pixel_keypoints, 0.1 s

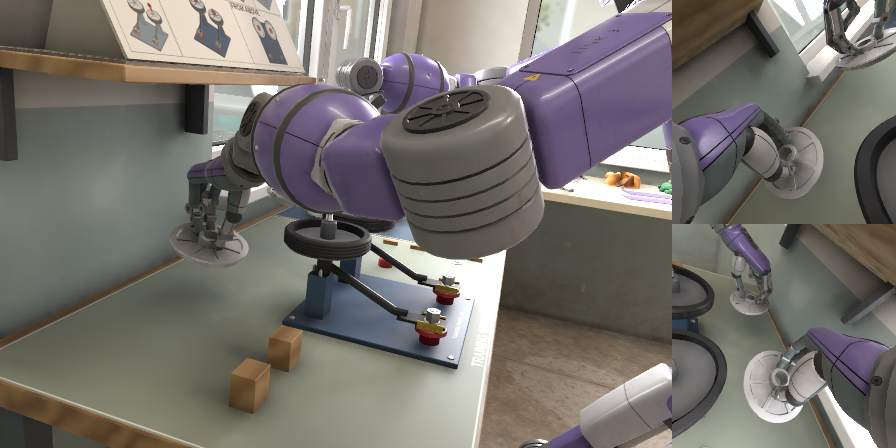R -67 -71 963, -10 96 27, -90 2 -44, 25, tips 15 27 124, 24 68 125, 5 67 125, -10 43 56. L -172 13 758, -27 87 41, 62 49 -61, 27, tips 15 -27 124, 24 -69 125, 7 -69 125, -10 -42 56. Base. Camera 349, 10 -96 -27

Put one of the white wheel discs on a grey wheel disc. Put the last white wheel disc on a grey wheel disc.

R489305497491407493475407500t502520494i499490497m500490496r500500500 L402362447391497452382481443t502481494i499509497m499509497r500500501 B500500500
